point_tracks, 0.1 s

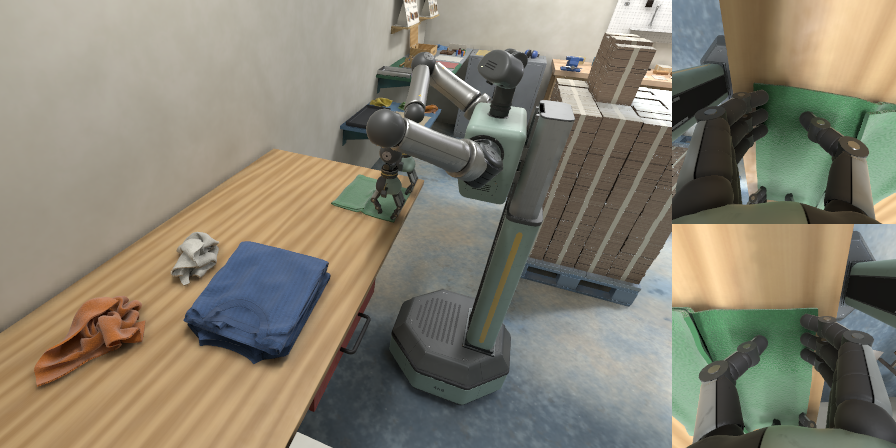R 272 -150 1603, 1 84 55, 93 19 -32, 38, tips 0 -28 144, 23 27 147, 0 27 147, -23 27 146. L 191 -47 1443, 2 84 54, -92 -19 33, 36, tips 0 28 144, 23 -26 147, 0 -26 146, -23 -27 146. Base. Camera 1635, 3 -83 -55
0: (402.9, 160.1, 1.537)
1: (393.7, 185.7, 1.612)
2: (407.4, 188.0, 1.594)
3: (0.000, -0.028, 0.144)
4: (0.023, 0.027, 0.147)
5: (0.000, 0.027, 0.147)
6: (-0.023, 0.027, 0.146)
10: (387.9, 181.3, 1.379)
11: (379.0, 209.0, 1.452)
12: (393.6, 211.7, 1.434)
13: (0.000, 0.028, 0.144)
14: (0.023, -0.026, 0.147)
15: (0.000, -0.026, 0.146)
16: (-0.023, -0.027, 0.146)
base: (0.000, 0.000, 0.000)

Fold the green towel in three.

0: (403.0, 160.8, 1.539)
1: (393.9, 186.3, 1.614)
2: (407.6, 188.6, 1.595)
3: (0.000, -0.029, 0.145)
10: (388.0, 182.0, 1.380)
11: (379.0, 209.6, 1.453)
12: (393.9, 212.3, 1.434)
13: (0.000, 0.028, 0.145)
16: (-0.023, -0.026, 0.146)
